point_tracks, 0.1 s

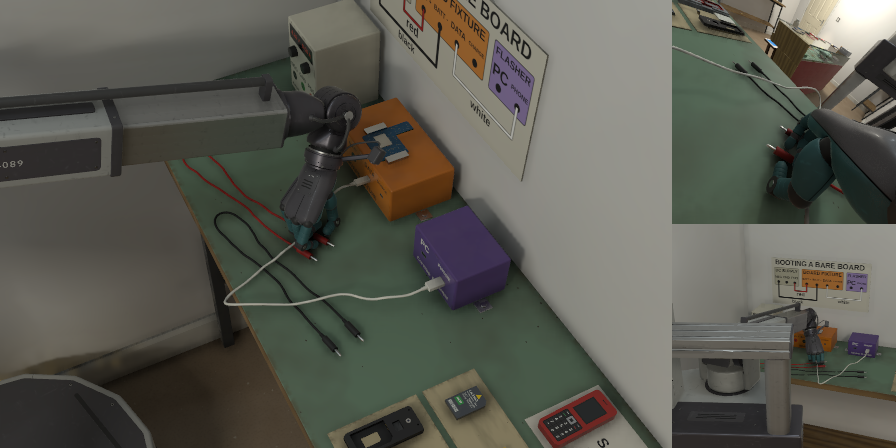R -27 31 1505, 14 71 69, -60 61 -52, 7, tips 18 29 104, 18 66 104, 6 37 86, -8 31 78, -18 32 70. Camera 1994, -1 -66 -75
0: (308.0, 188.8, 1.422)
1: (324.1, 236.2, 1.512)
2: (314.6, 246.0, 1.498)
3: (0.018, 0.029, 0.104)
4: (0.018, 0.066, 0.104)
5: (0.006, 0.037, 0.086)
6: (-0.008, 0.031, 0.078)
7: (-0.018, 0.032, 0.070)

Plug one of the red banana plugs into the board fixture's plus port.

0: (308.0, 189.7, 1.424)
1: (324.4, 236.6, 1.514)
2: (314.5, 246.9, 1.499)
4: (0.017, 0.067, 0.106)
7: (-0.018, 0.032, 0.071)
